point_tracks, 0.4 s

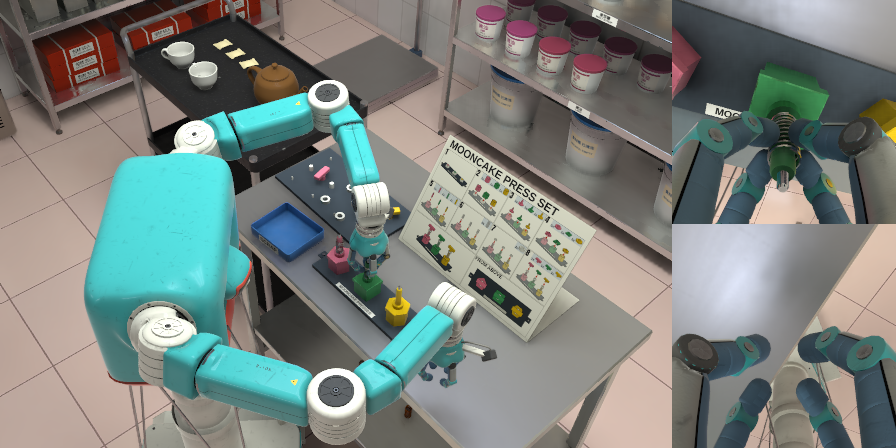R 207 299 1447, -1 71 71, -92 28 -28, 27, tips 0 -20 123, 20 0 123, 0 20 123, -20 0 123. L 74 100 1653, 1 70 71, 98 -16 14, 14, tips 0 13 122, 13 0 122, 0 -14 122, -14 0 122. Base. Camera 1339, -1 -71 -71
0: (444.4, 336.1, 1.362)
1: (447.8, 367.6, 1.453)
2: (427.4, 375.3, 1.440)
3: (0.000, -0.020, 0.123)
4: (0.020, 0.000, 0.123)
5: (0.000, 0.020, 0.123)
6: (-0.020, 0.000, 0.123)
10: (368.5, 230.1, 1.568)
11: (374.3, 265.1, 1.656)
12: (360.2, 267.6, 1.651)
13: (0.000, 0.013, 0.122)
14: (0.013, 0.000, 0.122)
15: (0.000, -0.014, 0.122)
16: (-0.014, 0.000, 0.122)
base: (0.000, 0.000, 0.000)

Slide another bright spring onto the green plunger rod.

0: (444.6, 336.2, 1.362)
1: (448.0, 367.6, 1.454)
2: (427.6, 375.4, 1.440)
10: (368.9, 228.7, 1.566)
11: (376.2, 263.6, 1.655)
12: (359.1, 266.5, 1.649)
13: (0.000, 0.018, 0.123)
14: (0.017, 0.000, 0.122)
15: (0.000, -0.018, 0.122)
16: (-0.018, 0.000, 0.122)
base: (0.000, 0.000, 0.001)
